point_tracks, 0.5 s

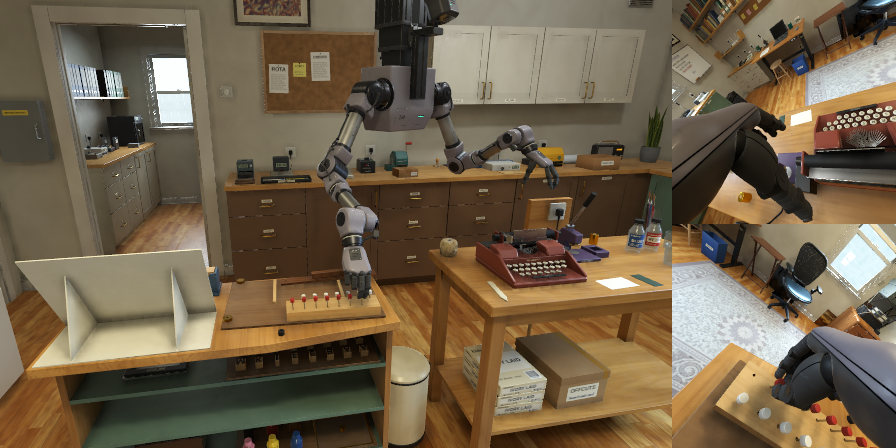R 77 204 1195, 1 95 30, 17 29 -94, 6, tips 15 35 125, 21 58 125, 5 54 126, -11 40 66, -27 38 59. L 851 -169 1695, 1 95 30, -64 -22 73, 96, tips 15 12 123, 26 -105 124, 5 -106 125, -16 -106 122, -40 -102 103. Base. Camera 1478, -1 -95 -30
0: (361.4, 254.1, 1.159)
1: (359.8, 289.8, 1.207)
2: (361.9, 293.7, 1.183)
3: (0.015, 0.035, 0.125)
4: (0.021, 0.058, 0.125)
5: (0.005, 0.054, 0.126)
6: (-0.011, 0.040, 0.066)
7: (-0.027, 0.038, 0.059)
10: (541.1, 154.2, 1.659)
11: (523.3, 180.9, 1.737)
12: (551.2, 185.0, 1.653)
13: (0.015, 0.012, 0.123)
14: (0.026, -0.105, 0.124)
15: (0.005, -0.106, 0.125)
16: (-0.016, -0.106, 0.122)
17: (-0.040, -0.102, 0.103)
base: (0.000, 0.000, 0.000)

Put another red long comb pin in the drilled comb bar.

0: (360.9, 241.5, 1.149)
1: (359.6, 278.3, 1.194)
2: (361.2, 281.2, 1.176)
3: (0.016, 0.048, 0.120)
4: (0.020, 0.051, 0.123)
5: (0.005, 0.049, 0.123)
6: (-0.011, 0.040, 0.061)
7: (-0.027, 0.038, 0.055)
10: (541.1, 154.2, 1.659)
11: (523.3, 180.8, 1.738)
12: (551.2, 185.0, 1.653)
